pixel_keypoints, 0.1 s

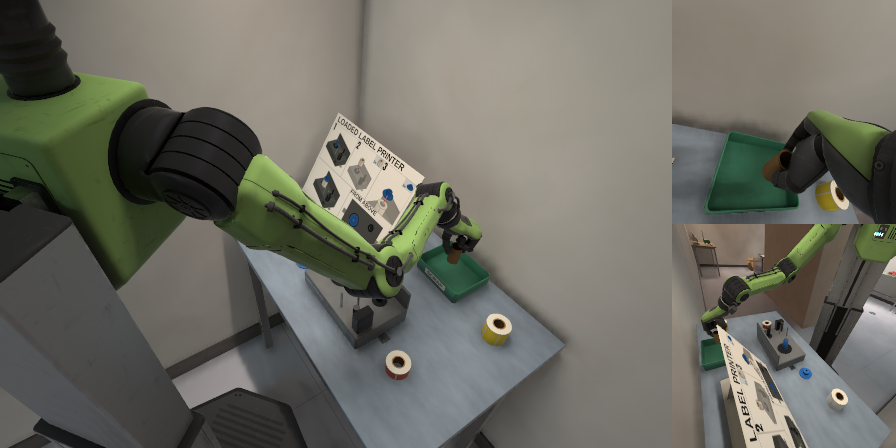R 317 67 1014, -2 73 68, 99 -7 10, 14, tips 15 27 124, 15 67 126, 7 44 63, -10 42 56. Base. Camera 859, 1 -73 -68

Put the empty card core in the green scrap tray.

R628494512614544512621542511t501509498i501491498m500500500r500500500 B500500500
